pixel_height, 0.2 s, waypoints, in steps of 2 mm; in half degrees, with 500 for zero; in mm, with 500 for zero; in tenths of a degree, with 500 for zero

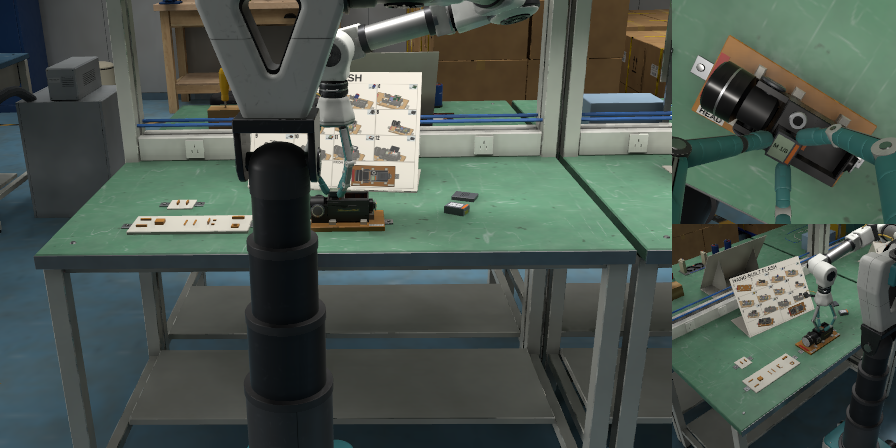R -11 517 1570, 0 100 2, 100 0 -1, 26, tips 0 -18 198, 18 9 199, -17 9 199. Base. Camera 1398, -1 35 94, 100 2 0

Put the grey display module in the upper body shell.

R335191438501500500485t500502499i492498498m507497498 B500500500
